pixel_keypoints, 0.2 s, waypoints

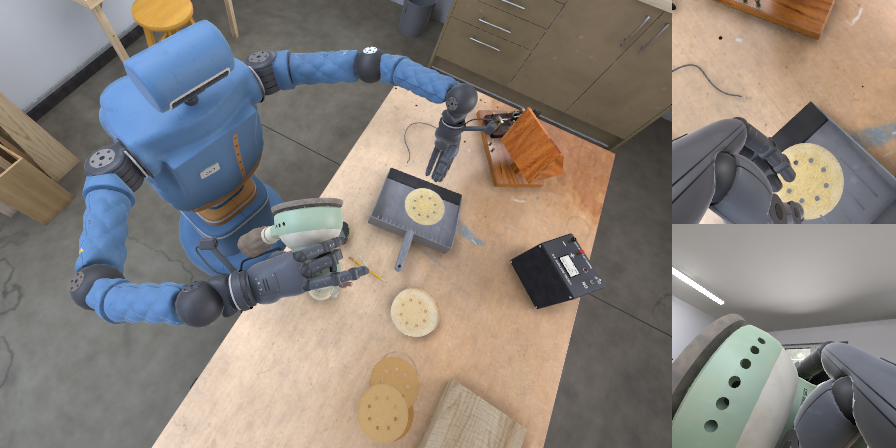R -17 44 585, 71 -28 65, 64 -13 -75, 69, tips 14 -18 120, 26 75 128, 6 60 124, -21 133 108. L 289 -135 958, -31 90 30, -34 19 -92, 20, tips 17 -28 124, 25 -65 125, 6 -65 124, -14 -66 121. Camera 919, 7 -40 -91

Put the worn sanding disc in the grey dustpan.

R437576485481537477510536495t501507503i499494499m500489495r500500500 L616358467598424454600422483t500516500i501485500m500485500r499489500
